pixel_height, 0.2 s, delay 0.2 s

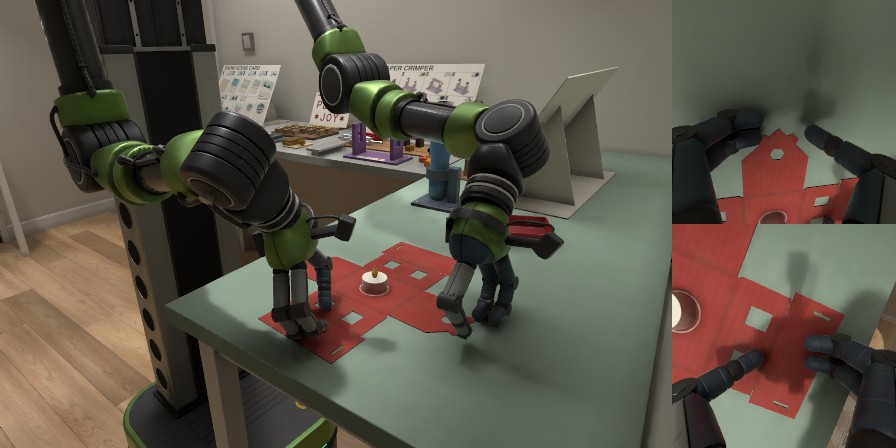R -27 316 461, 28 95 -14, -26 -6 -96, 40, tips 0 -29 129, 12 28 130, -12 28 130. L 158 315 436, -3 98 -21, -69 -17 -70, 41, tips 0 29 130, 12 -28 130, -12 -29 131. Base. Camera 322, -1 37 93, 100 3 0

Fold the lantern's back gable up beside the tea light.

R321324002499500500501t500498501i500500500m500500500 L472326011500500501499t500500500i500500500m500500500 B500500500
